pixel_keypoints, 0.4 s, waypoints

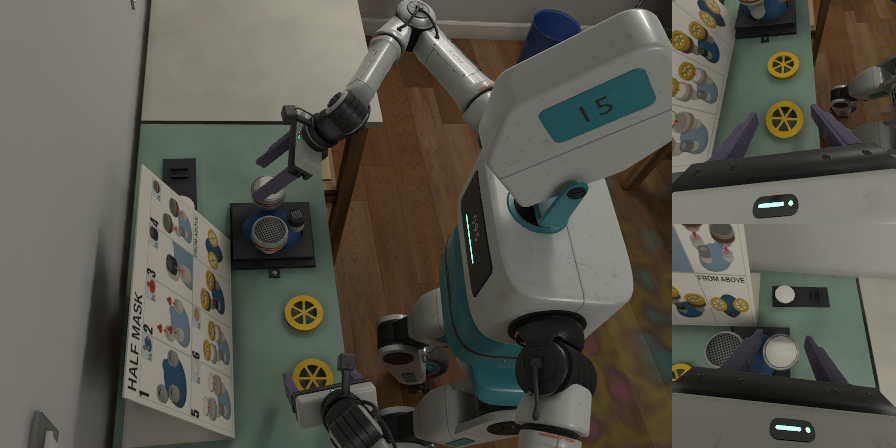R -154 -95 1255, -67 42 61, 1 -82 57, 78. L -36 280 1122, -25 -8 96, 96 -13 24, 98. Camera 1975, 13 -56 -82

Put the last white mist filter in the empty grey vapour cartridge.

R388394547362477528347422522 L495757500
